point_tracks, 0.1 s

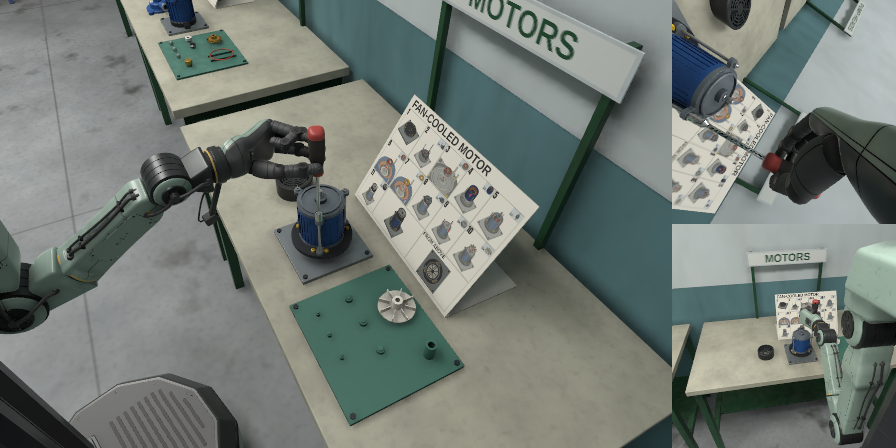R -39 -119 857, 99 14 -2, 12 -74 66, 21, tips 20 34 149, 29 72 149, 8 77 148, -14 51 68. Base. Camera 835, 0 -69 -72
0: (250.1, 149.6, 0.859)
1: (312.3, 166.1, 0.843)
2: (315.7, 151.5, 0.870)
3: (0.020, 0.034, 0.149)
4: (0.029, 0.072, 0.149)
5: (0.008, 0.077, 0.148)
6: (-0.014, 0.051, 0.068)
base: (0.000, 0.000, 0.000)

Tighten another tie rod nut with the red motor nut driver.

0: (251.5, 148.4, 0.864)
1: (313.1, 164.2, 0.850)
2: (315.9, 155.0, 0.867)
3: (0.026, 0.073, 0.133)
4: (0.028, 0.054, 0.141)
5: (0.007, 0.061, 0.142)
6: (-0.014, 0.052, 0.068)
